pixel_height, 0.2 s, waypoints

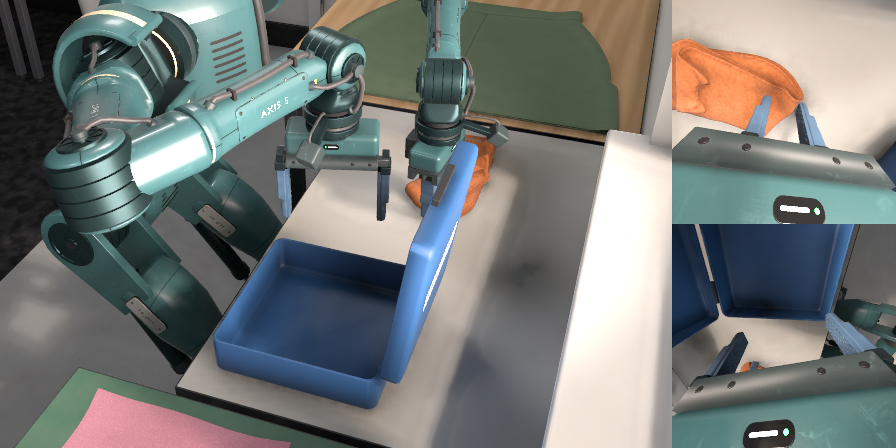R -11 645 861, 0 100 0, -100 0 7, 110. L 139 766 1032, 0 100 1, -45 1 -89, 36. Base. Camera 785, -1 62 79, 100 1 0

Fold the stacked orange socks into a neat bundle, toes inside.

R333206140 L437195015500500501464 B499500500
